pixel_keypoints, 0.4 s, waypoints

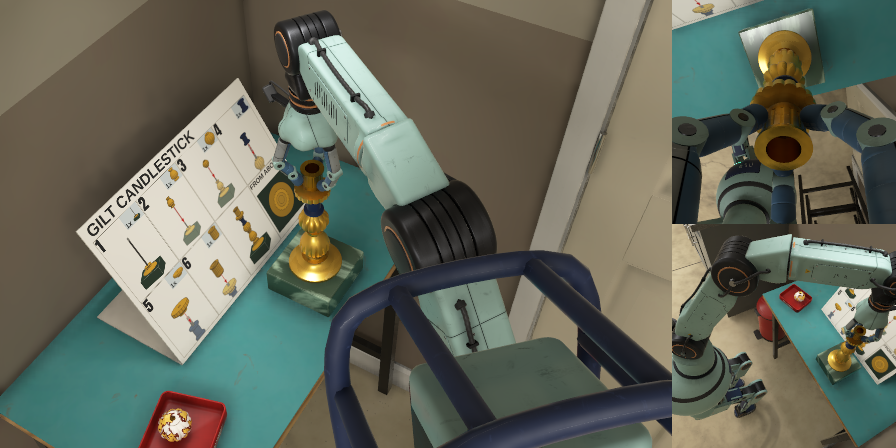R -38 -78 1210, 0 65 76, 97 -19 17, 28, tips 0 -22 147, 19 11 146, -20 11 147. Base. Camera 1144, 0 -65 -76

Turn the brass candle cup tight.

R474340498467419507484432490t500517493i483488490m518487490 B500500500
